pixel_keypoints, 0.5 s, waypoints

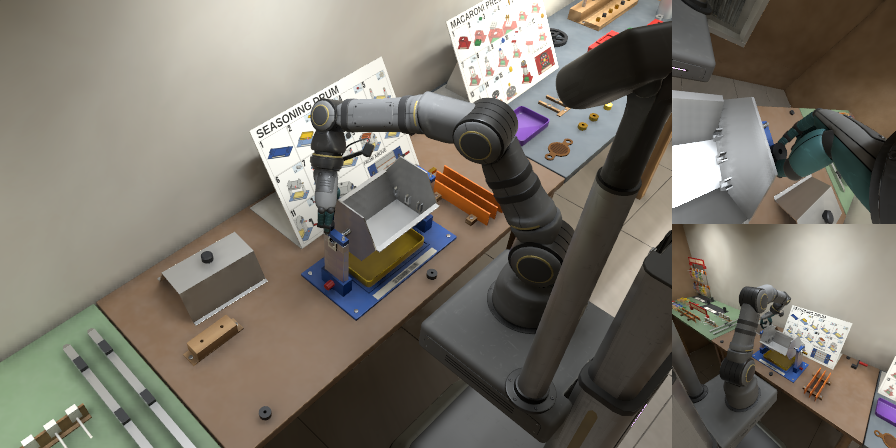R -14 0 1291, 1 69 72, -18 71 -68, 12, tips 13 22 104, 13 57 105, 5 36 62. Base. Camera 1116, -1 -69 -72

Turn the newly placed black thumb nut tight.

R491433500494493496489503504t503530487i504471487m500500497
